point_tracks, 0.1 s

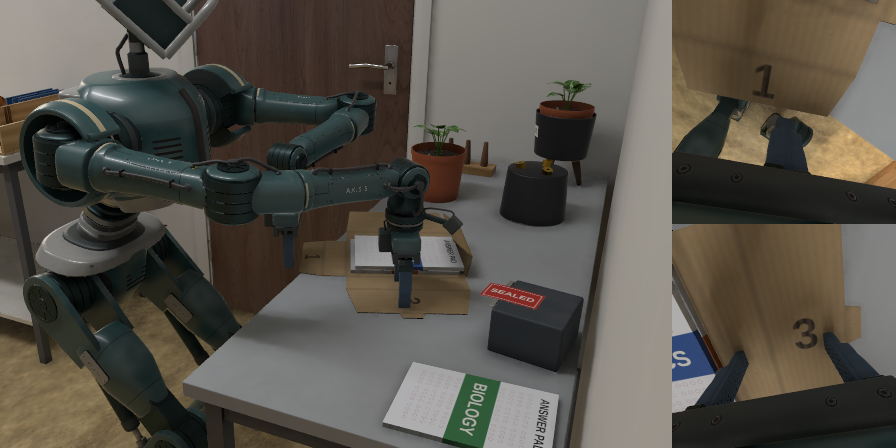R 120 116 1183, 0 92 38, -1 38 -92, 90. L -94 73 1301, -1 93 36, -3 36 -93, 0. Base. Camera 569, 1 -92 -38
0: (403.8, 225.8, 1.137)
1: (398.6, 273.1, 1.233)
2: (403.7, 301.5, 1.132)
10: (286.8, 202.9, 1.257)
11: (287.4, 261.5, 1.292)
12: (288.4, 257.4, 1.310)
base: (0.000, 0.000, 0.000)

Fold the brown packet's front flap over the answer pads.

0: (404.0, 232.8, 1.141)
1: (398.7, 279.4, 1.237)
2: (403.8, 308.4, 1.136)
10: (288.0, 203.6, 1.258)
11: (288.4, 262.3, 1.292)
12: (289.4, 258.0, 1.311)
